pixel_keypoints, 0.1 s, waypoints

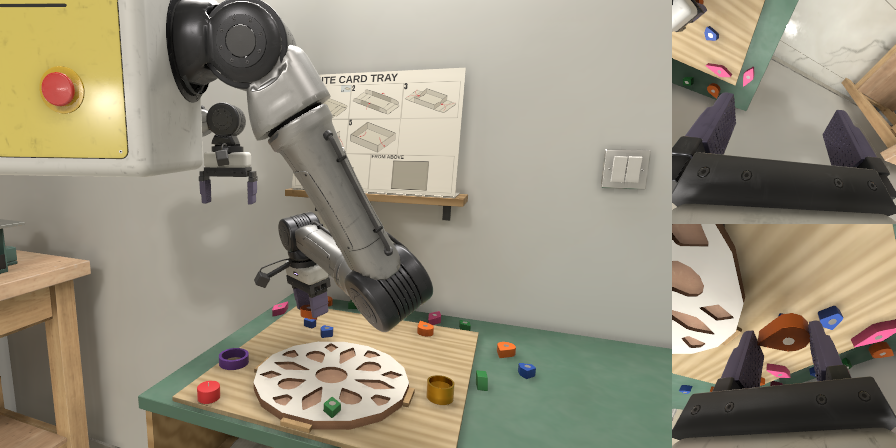R -53 180 983, 13 95 28, -60 -15 79, 50. L -244 -60 1016, -1 98 18, -100 -2 6, 94. Base. Camera 1290, 1 -98 -18

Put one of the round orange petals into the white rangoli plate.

R471571412487660412474645412 L391380500 B500500500
